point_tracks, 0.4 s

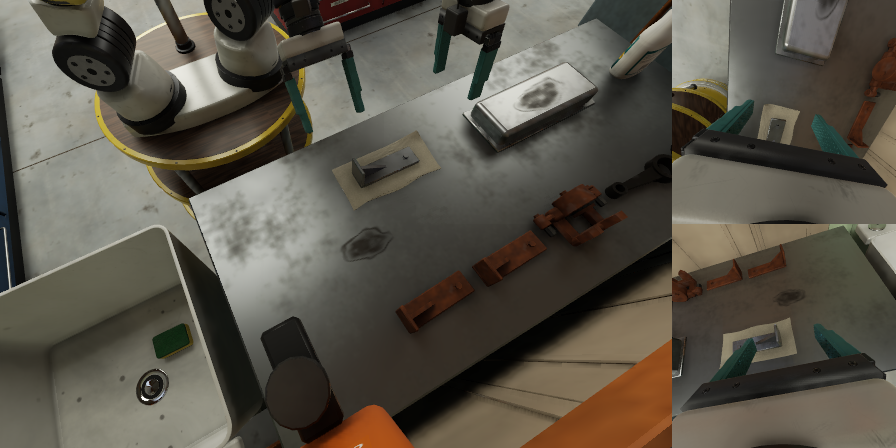R -5 -210 595, 31 84 43, -90 41 -16, 100. L 246 -297 624, 11 54 84, 44 73 -52, 100. Camera 629, -3 -40 -92
0: (311.1, 47.2, 0.543)
1: (359.8, 104.0, 0.604)
2: (304.4, 126.1, 0.586)
10: (470.9, 11.8, 0.524)
11: (475.8, 92.2, 0.593)
12: (437.3, 63.9, 0.656)

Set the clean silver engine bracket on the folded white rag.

done
